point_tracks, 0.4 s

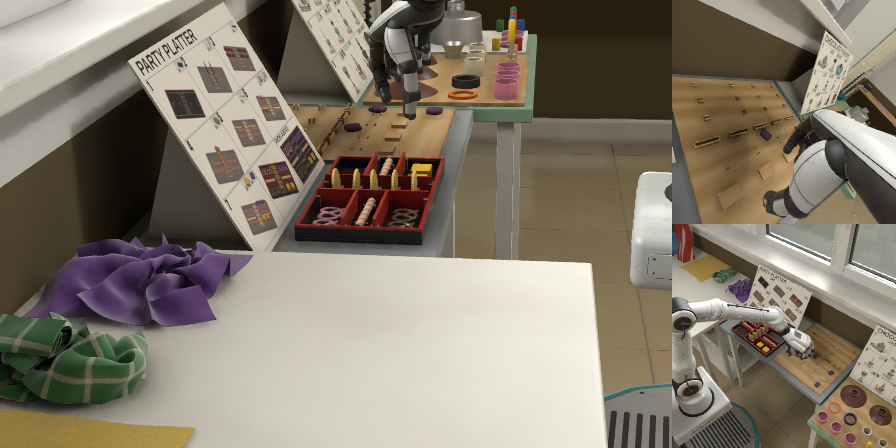R 102 -207 1840, 6 94 34, -37 -30 88, 48, tips 21 16 177, 22 108 171, 9 62 106, -14 57 94, -30 56 85. Base. Camera 1266, -4 -93 -35
0: (392.6, 29.1, 1.799)
1: (404.0, 104.2, 1.810)
2: (387.2, 96.2, 1.870)
3: (0.021, 0.016, 0.177)
4: (0.022, 0.108, 0.171)
5: (0.009, 0.062, 0.106)
6: (-0.014, 0.057, 0.094)
7: (-0.030, 0.056, 0.085)
base: (0.000, 0.000, 0.000)

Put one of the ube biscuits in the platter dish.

0: (383.4, 24.4, 1.888)
1: (393.5, 94.5, 1.912)
2: (376.4, 89.6, 1.949)
3: (0.022, 0.030, 0.159)
4: (0.024, 0.096, 0.157)
5: (0.009, 0.062, 0.105)
7: (-0.029, 0.055, 0.084)
